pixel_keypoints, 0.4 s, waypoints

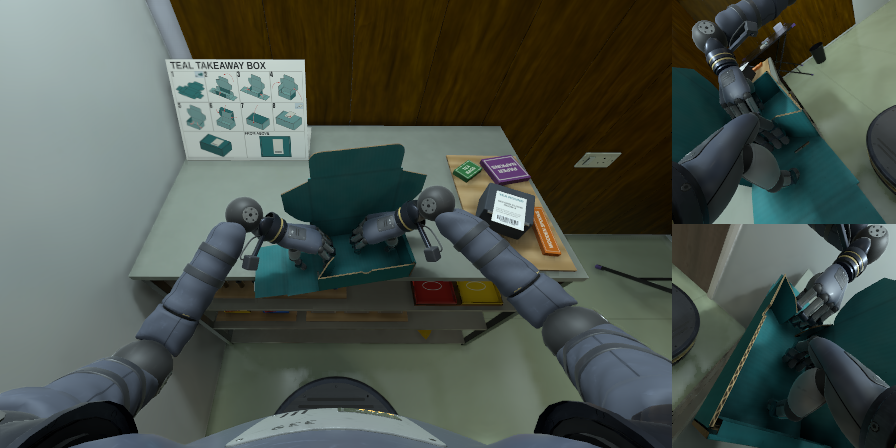R 98 67 720, -1 48 88, -100 2 -3, 61, tips 14 9 124, 19 87 125, 4 84 125, -13 85 122, -27 87 109. L -54 102 687, 14 63 77, -99 12 9, 40, tips 15 -19 125, 21 -74 126, 4 -74 125, -12 -75 122, -27 -77 109. Base. Head 0 54. Camera 1438, 0 -59 -81

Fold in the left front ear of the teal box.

R543509515550540512523541512t500502501i501497501m500499500r500500500l500500500 L477523496475572487502569480t500500500i501499499m500500500r500501500l500501500 B500500500
